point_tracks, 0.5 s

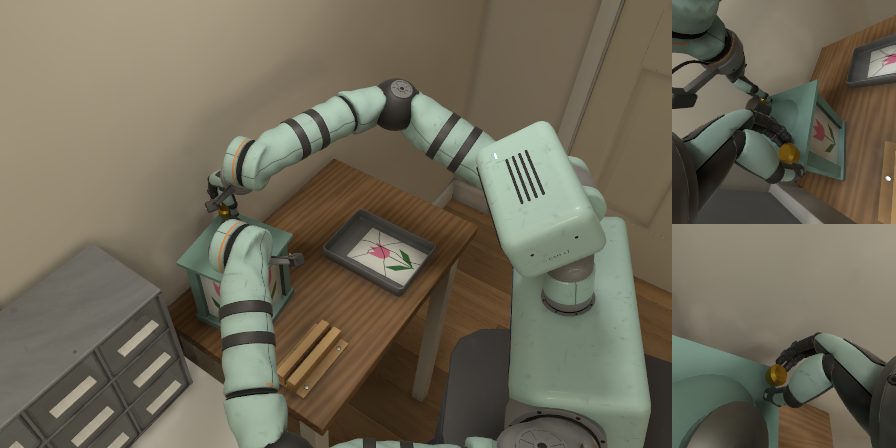R -206 -27 1125, -1 69 73, -59 -59 55, 34, tips 12 16 105, 20 63 106, 6 62 105. L -151 89 1013, 0 69 72, 35 68 -65, 35, tips 12 -16 105, 20 -63 105, 5 -64 105. Base. Camera 990, 0 -69 -72
0: (217.0, 159.9, 1.038)
1: (232.6, 216.9, 1.110)
2: (218.7, 200.4, 1.140)
3: (0.012, 0.016, 0.105)
4: (0.020, 0.063, 0.106)
5: (0.006, 0.062, 0.105)
10: (237.6, 227.0, 0.926)
11: (250.1, 287.6, 0.995)
12: (242.1, 263.9, 1.031)
13: (0.012, -0.016, 0.105)
14: (0.020, -0.063, 0.105)
15: (0.005, -0.064, 0.105)
base: (0.000, 0.000, 0.000)

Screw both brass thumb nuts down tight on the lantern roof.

0: (217.3, 159.6, 1.038)
1: (233.0, 216.7, 1.110)
2: (219.0, 200.1, 1.140)
4: (0.020, 0.062, 0.106)
5: (0.005, 0.063, 0.106)
10: (238.9, 226.1, 0.926)
11: (251.2, 286.8, 0.995)
12: (243.2, 263.1, 1.031)
14: (0.019, -0.063, 0.105)
15: (0.005, -0.063, 0.105)
